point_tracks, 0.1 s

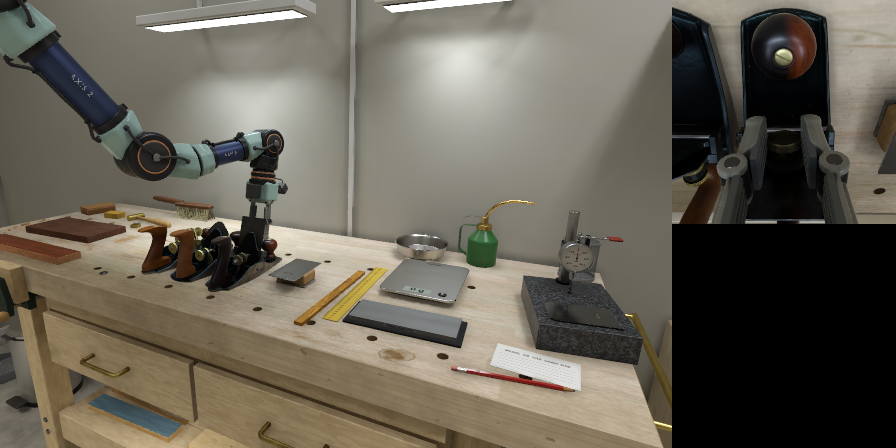R -204 23 1076, -10 99 11, 91 13 -40, 24. Base. Camera 391, 1 -97 -26
0: (261.3, 186.0, 1.063)
1: (250.7, 230.4, 1.085)
2: (264.6, 232.8, 1.067)
base: (0.000, 0.000, 0.000)

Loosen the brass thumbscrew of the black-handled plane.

0: (267.9, 187.8, 1.055)
1: (253.4, 230.5, 1.081)
2: (262.5, 233.9, 1.068)
